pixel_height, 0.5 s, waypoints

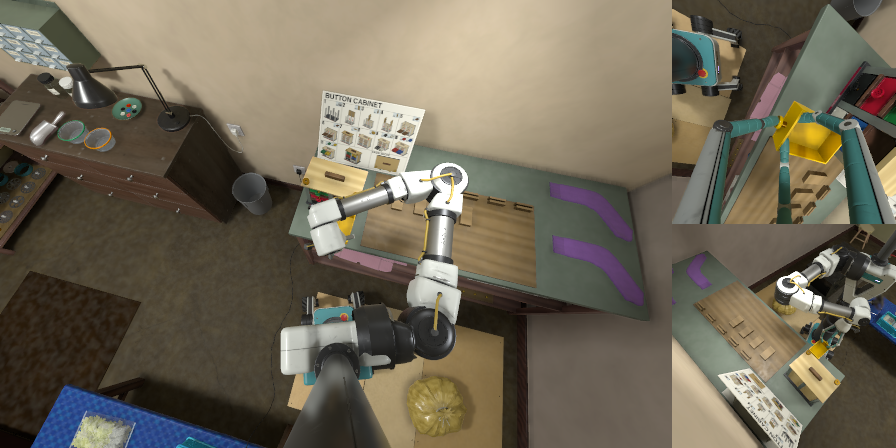R 4 916 275, 9 96 28, 29 -29 91, 31, tips 0 -16 200, 22 13 200, -21 13 199. Base. Camera 1030, 0 94 35, 100 0 0

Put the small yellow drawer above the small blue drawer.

R330228157500500501486t500513496i500491499m500491499 B500500500
